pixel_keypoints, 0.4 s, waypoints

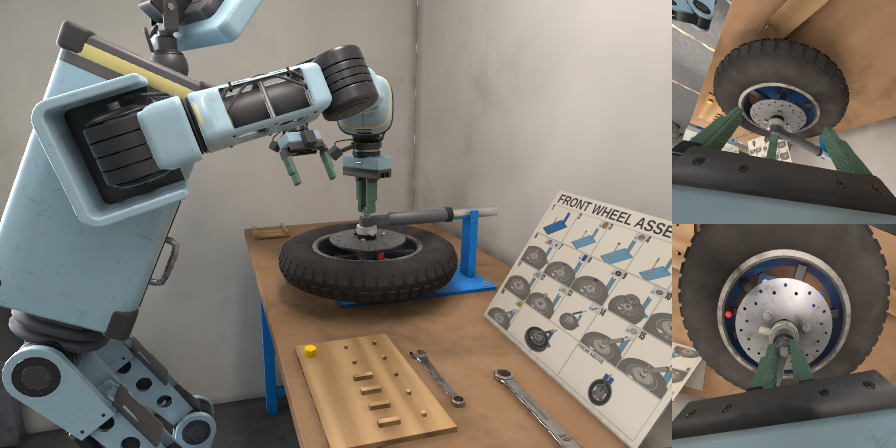R 72 -39 1135, 2 97 25, -69 -17 71, 18. L -55 -120 1249, 37 92 -14, 72 -18 67, 110. Base. Camera 449, -2 -97 -25

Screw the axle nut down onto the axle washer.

R530397502529474505531472498 L461367500 B500500500
